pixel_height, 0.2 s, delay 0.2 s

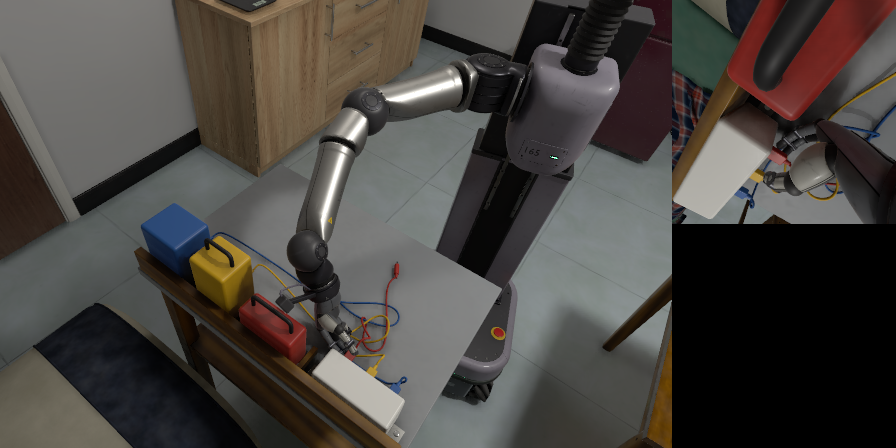R 74 742 377, 61 34 -72, -17 94 30, 32, tips 10 18 104, 18 63 106, 4 63 105, -8 34 56. Base. Camera 788, 5 73 68, 100 -7 0

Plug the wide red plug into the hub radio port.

R343323075500500500501t500500499m501501500r500500500 B500500500
